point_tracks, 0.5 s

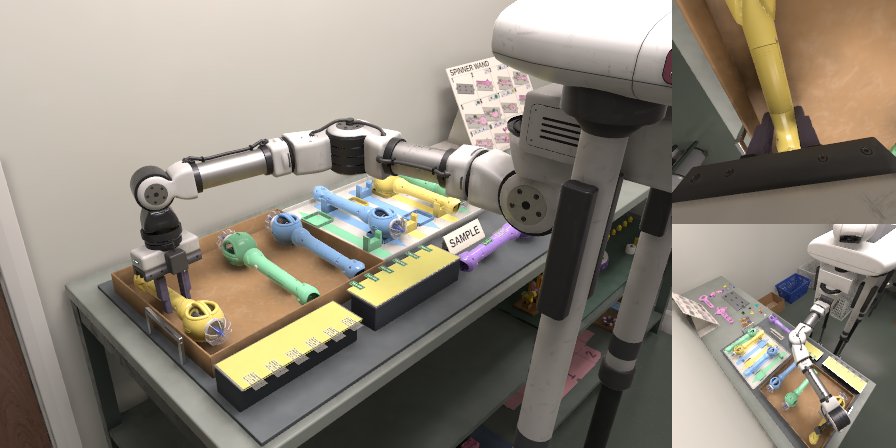R -294 143 1071, 7 91 41, 72 -33 61, 29. Base. Camera 663, 0 -89 -46
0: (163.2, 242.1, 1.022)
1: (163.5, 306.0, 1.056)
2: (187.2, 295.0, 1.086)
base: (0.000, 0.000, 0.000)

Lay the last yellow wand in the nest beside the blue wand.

0: (172.6, 195.3, 1.004)
1: (173.6, 260.3, 1.043)
2: (193.8, 253.8, 1.062)
